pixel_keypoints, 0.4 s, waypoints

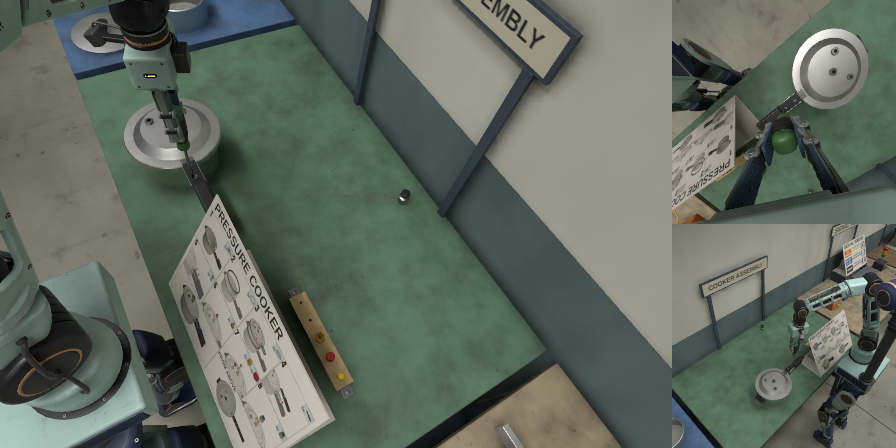R -294 -183 761, -11 49 86, -12 -87 48, 30. Base. Camera 1767, 10 -49 -86

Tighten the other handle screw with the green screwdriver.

R323275506346363512334343497 B500500500
